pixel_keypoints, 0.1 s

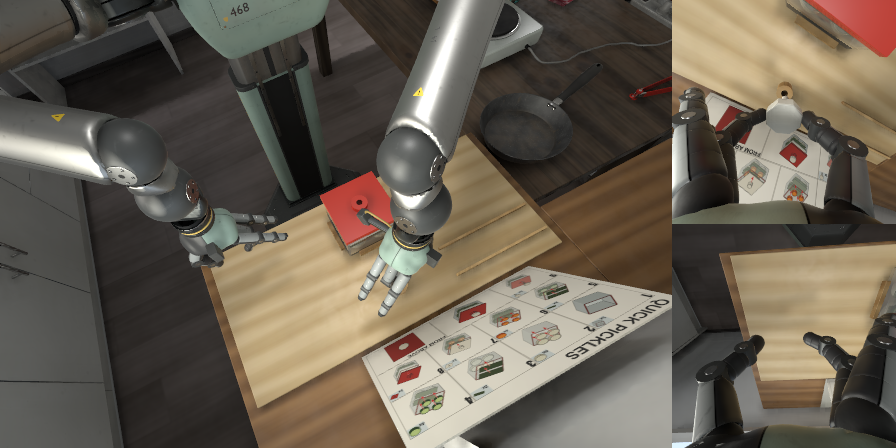R -203 58 663, 10 43 90, 88 -46 12, 45, tips 0 -32 144, 23 100 132, 0 30 146, -23 103 129. L 124 81 642, 7 45 89, 64 -70 31, 37, tips 0 28 145, 23 -90 139, 0 -26 146, -23 -90 139. Base. Camera 761, -10 -43 -90

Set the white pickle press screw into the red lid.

R369505499379555499413530500t500500500i500503497m500500500r500499500 L565487453564519460552546464t500487496i500503502m500520494r500502502 B500500500
